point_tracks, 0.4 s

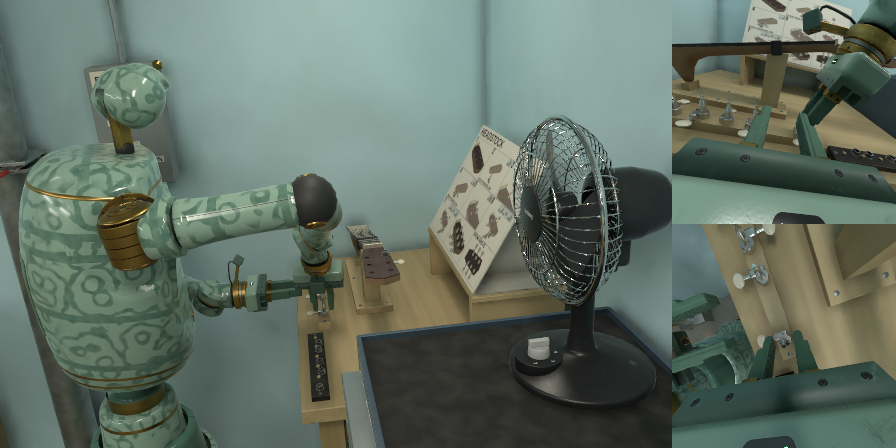R -30 191 1519, 10 78 62, 99 -6 -8, 26. L -95 155 1552, 99 -12 2, 6 33 -94, 36. Base. Camera 735, -9 -94 -33
0: (316.5, 265.9, 1.445)
1: (312.6, 303.7, 1.521)
2: (332.0, 302.8, 1.517)
10: (246.7, 292.5, 1.550)
11: (296.0, 291.8, 1.526)
12: (295.9, 281.8, 1.579)
base: (0.000, 0.000, 0.000)

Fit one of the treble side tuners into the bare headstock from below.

0: (316.5, 266.1, 1.445)
1: (318.1, 303.6, 1.520)
2: (326.6, 303.2, 1.518)
10: (246.7, 292.6, 1.549)
11: (296.0, 291.8, 1.526)
12: (295.9, 281.8, 1.579)
